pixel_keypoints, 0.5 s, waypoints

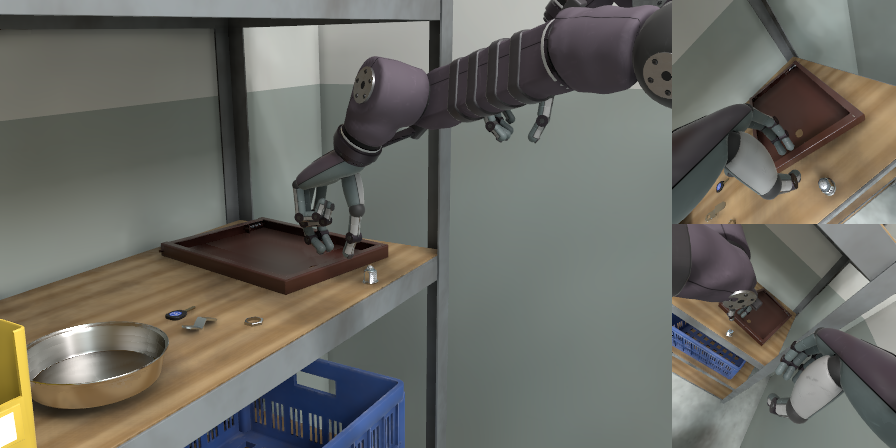R 258 -130 1020, 3 97 25, -84 -12 53, 29, tips 15 20 139, 21 64 140, 4 64 140, -12 66 136, -27 68 121. L 0 31 1031, 3 97 25, 74 15 -66, 30, tips 15 -20 139, 24 -64 141, 7 -65 140, -9 -32 70, -22 -32 62. Camera 341, -2 -97 -25

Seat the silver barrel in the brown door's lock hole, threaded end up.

R683232500699363499662361501t500499500i500500500m500500500r500500500l500500500 L486415509502541508475532510t500500500i500500500m500500500r500499499l500500500
